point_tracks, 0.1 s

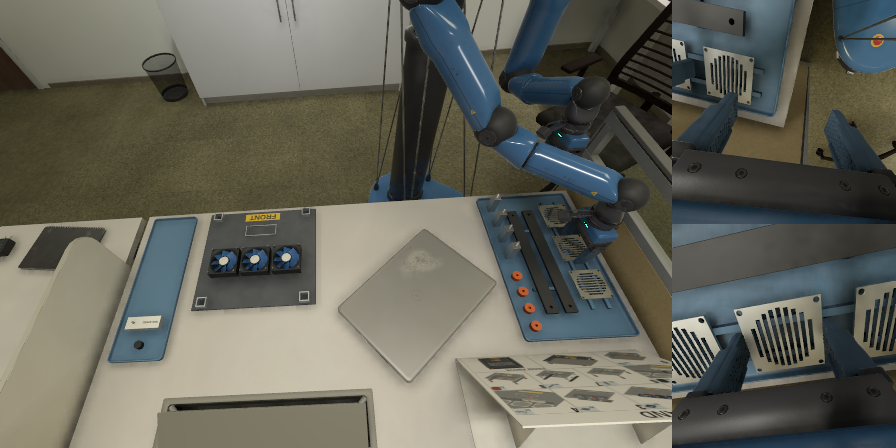R 661 61 910, 6 56 83, -4 -82 56, 79. L 638 -167 960, 8 69 72, -2 -72 69, 94. Base. Camera 1598, -6 -56 -83
0: (598.6, 220.4, 0.811)
1: (580.7, 260.7, 0.882)
2: (564.9, 230.0, 0.938)
10: (570.8, 129.3, 0.873)
11: (543.6, 154.7, 0.999)
12: (562.4, 178.1, 0.920)
base: (0.000, 0.000, 0.000)

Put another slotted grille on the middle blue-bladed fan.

0: (600.8, 217.1, 0.796)
1: (581.8, 256.8, 0.870)
2: (566.7, 228.8, 0.921)
10: (573.3, 135.5, 0.868)
11: (545.3, 159.3, 0.995)
12: (563.9, 184.0, 0.918)
